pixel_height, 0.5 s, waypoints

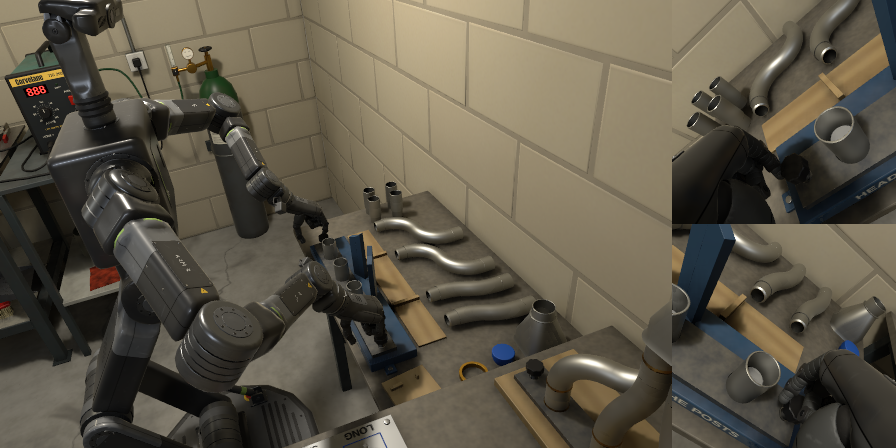R -42 810 812, 0 100 1, 95 0 31, 30, tips 15 14 124, 17 76 125, 6 43 74, -10 40 66, -21 39 60. L -176 811 1227, 0 100 1, -95 0 -32, 32, tips 15 -14 124, 13 -78 126, 7 -43 74, -10 -40 66, -22 -40 59. Base. Camera 876, -7 53 84, 99 13 0

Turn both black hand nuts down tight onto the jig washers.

R363346065499501500503t500500500i497505500m500500500r500500500l500500500 L309242066500501500502t500501500i502498500m500500500r500500499l500500500 B500499499
